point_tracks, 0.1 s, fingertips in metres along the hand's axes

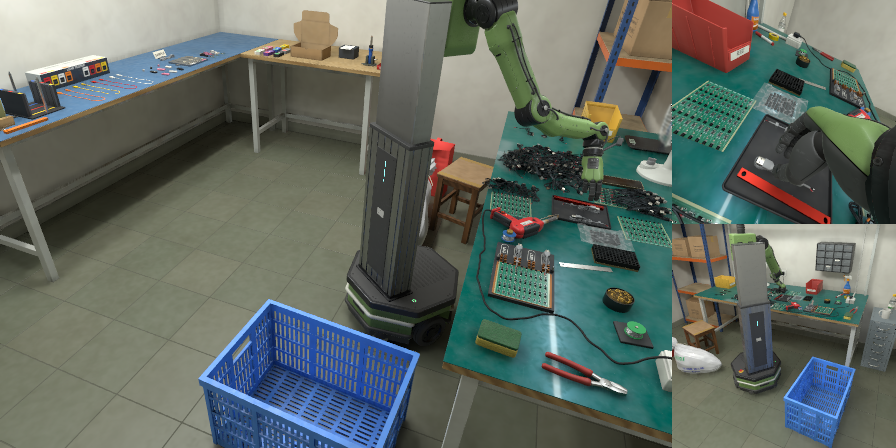R 920 -103 1640, 19 81 56, -39 58 -71, 17, tips 15 31 124, 23 62 126, 6 63 126, -10 41 65. Base. Camera 1594, 4 -84 -54
0: (596.4, 164.6, 1.574)
1: (592.3, 191.4, 1.653)
2: (592.4, 196.9, 1.627)
3 thumb: (0.015, 0.031, 0.124)
4 index: (0.023, 0.062, 0.126)
5 middle: (0.006, 0.063, 0.126)
6 ring: (-0.010, 0.041, 0.065)
base: (0.000, 0.000, 0.000)

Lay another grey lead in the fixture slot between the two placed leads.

0: (596.1, 169.8, 1.580)
1: (591.0, 196.1, 1.661)
2: (591.0, 201.7, 1.635)
4 index: (0.023, 0.062, 0.125)
